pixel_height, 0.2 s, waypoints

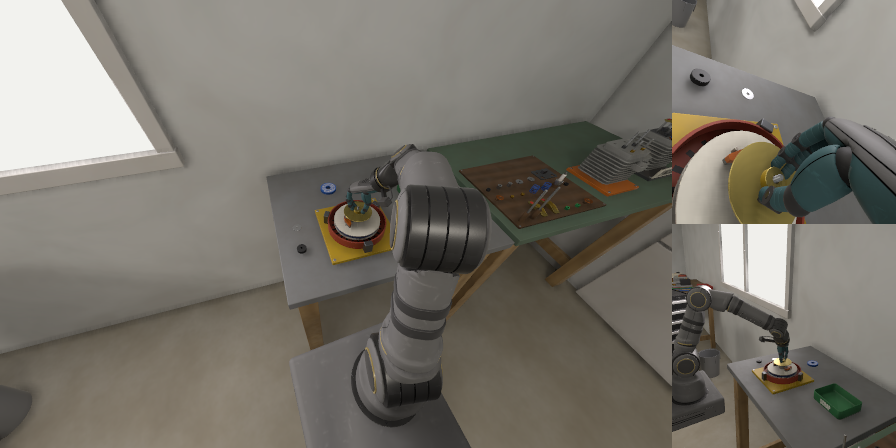R 64 499 501, 0 100 0, -84 0 54, 19, tips 13 22 105, 18 54 106, 4 53 106. Base. Camera 593, 0 75 66, 100 0 0

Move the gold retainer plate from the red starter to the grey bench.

R357207094500500500485t500502499i500496500m500499499 B500500500
